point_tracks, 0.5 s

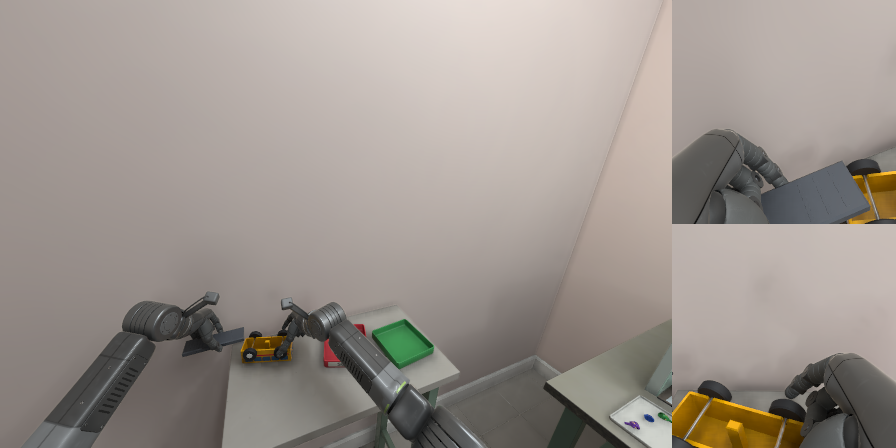R -158 340 668, -61 77 20, -8 -31 95, 56, tips 14 -2 124, 15 95 125, 6 43 70, -10 40 61, -22 40 54. L -324 321 623, 34 85 41, 37 29 -88, 25, tips 15 -20 124, 15 -75 126, 6 -45 62, -10 -43 56, -22 -41 51. Base. Camera 1392, 1 -95 -30
0: (305.2, 309.2, 0.644)
1: (279.9, 347.7, 0.632)
2: (283.7, 327.5, 0.704)
3: (0.014, -0.002, 0.124)
4: (0.015, 0.095, 0.125)
5: (0.006, 0.043, 0.070)
6: (-0.010, 0.040, 0.061)
7: (-0.022, 0.040, 0.054)
10: (192.7, 308.6, 0.574)
11: (217.7, 344.5, 0.603)
12: (219.2, 332.5, 0.643)
13: (0.015, -0.020, 0.124)
14: (0.015, -0.075, 0.126)
15: (0.006, -0.045, 0.062)
16: (-0.010, -0.043, 0.056)
17: (-0.022, -0.041, 0.051)
base: (0.000, 0.000, 0.000)

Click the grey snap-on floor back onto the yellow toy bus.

0: (308.1, 297.1, 0.633)
1: (284.0, 334.4, 0.628)
2: (284.9, 320.8, 0.677)
3: (0.015, 0.015, 0.124)
4: (0.015, 0.077, 0.125)
5: (0.006, 0.043, 0.074)
6: (-0.010, 0.040, 0.066)
7: (-0.021, 0.039, 0.059)
10: (209.4, 305.7, 0.587)
11: (232.6, 340.0, 0.620)
12: (234.0, 332.1, 0.647)
13: (0.017, -0.033, 0.122)
14: (0.016, -0.061, 0.124)
16: (-0.011, -0.043, 0.056)
17: (-0.021, -0.041, 0.051)
